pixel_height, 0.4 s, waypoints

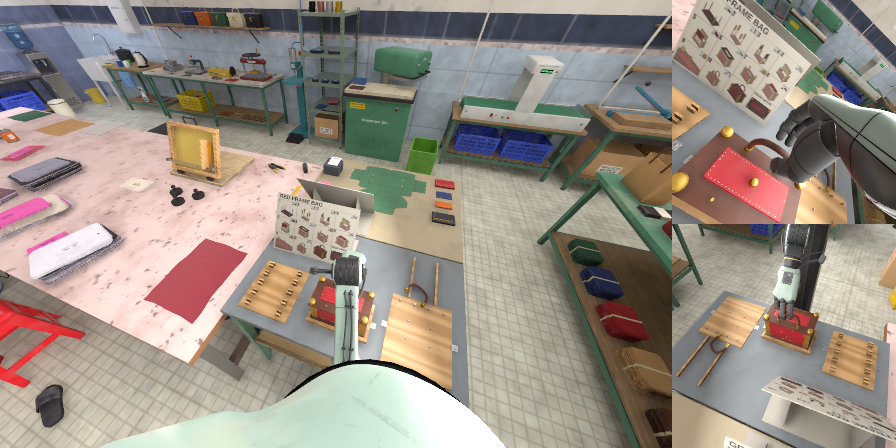R 39 719 432, -2 100 0, 28 1 96, 31, tips 20 31 148, 31 81 149, 9 81 150, -13 48 77. Base. Head 23 46. Camera 940, 0 72 70, 100 0 0

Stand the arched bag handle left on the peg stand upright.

R346272249500500500501t500500500i500500500m500500500r500500502 B500500500
